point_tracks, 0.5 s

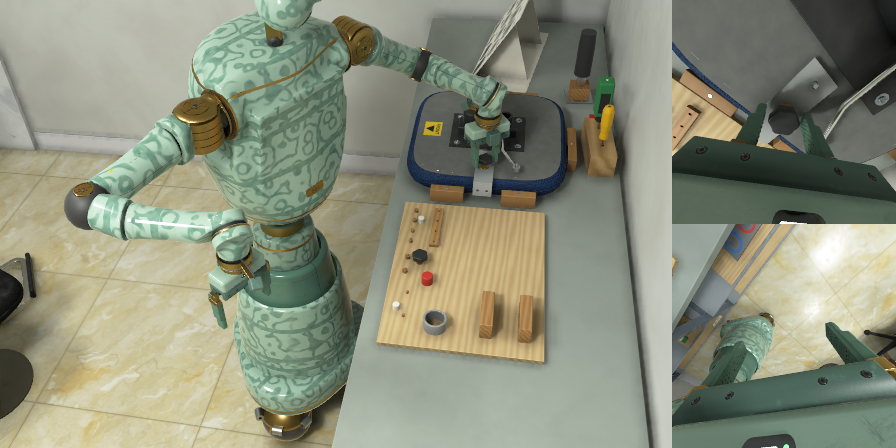R -189 168 1592, 6 75 66, -69 51 -52, 110. L 404 -174 2097, 7 75 66, 94 -27 22, 48. Base. Camera 1367, -6 -75 -66
0: (235.3, 262.9, 1.512)
1: (266.7, 286.9, 1.625)
2: (219.4, 322.5, 1.558)
10: (486.7, 122.0, 2.018)
11: (495.0, 155.6, 2.104)
12: (472.5, 162.0, 2.090)
base: (0.000, 0.000, 0.000)

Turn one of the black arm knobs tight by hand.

0: (235.3, 263.0, 1.512)
1: (266.7, 287.0, 1.625)
2: (219.5, 322.6, 1.558)
10: (486.9, 121.9, 2.018)
11: (483.3, 151.4, 2.123)
12: (485.0, 166.5, 2.072)
